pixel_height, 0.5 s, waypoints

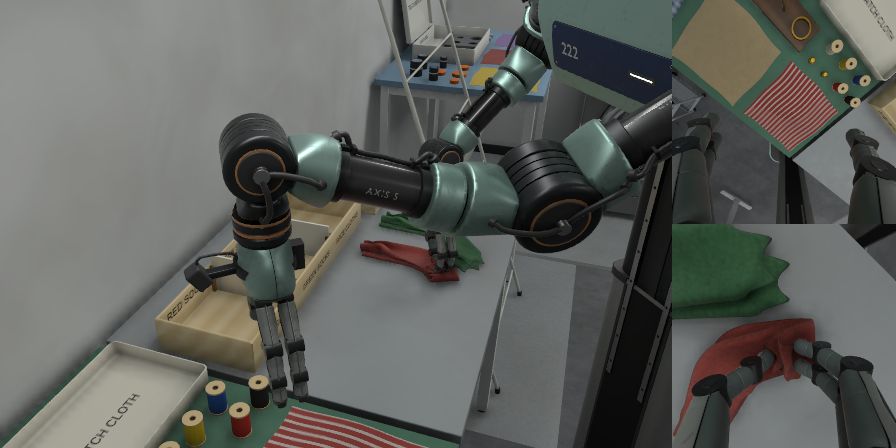R 212 770 1176, 3 99 -12, 24 -13 -96, 20, tips 0 -19 145, 12 18 147, -12 18 146. L -79 488 573, 0 100 0, -34 0 94, 126, tips 0 75 145, 12 -74 147, -12 -74 147. Base. Camera 800, -1 50 87, 100 1 0

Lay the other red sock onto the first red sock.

R438262031531499508508t500497500i500506500m500504500 B500500500
